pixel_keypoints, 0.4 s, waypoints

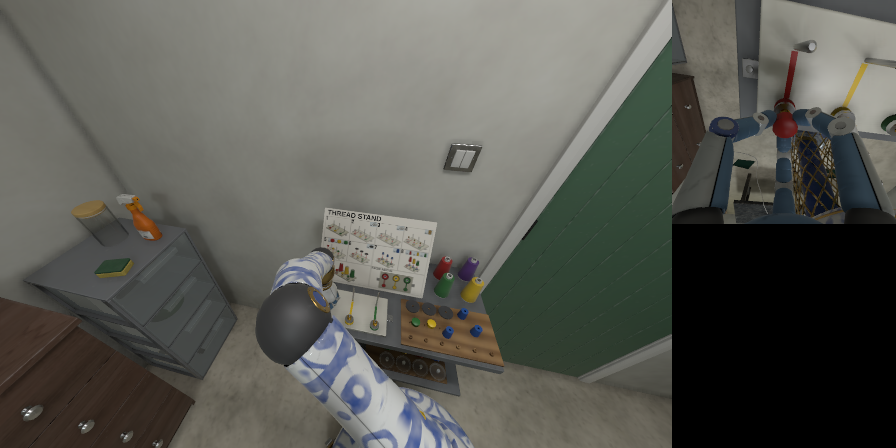R -40 294 776, 0 77 64, 83 35 -43, 22, tips 0 -18 146, 17 10 146, -16 9 146. Base. Camera 784, 0 -76 -65

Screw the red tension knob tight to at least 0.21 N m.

R487594500487619502489629500t500513494i483487490m518493491 B500500500
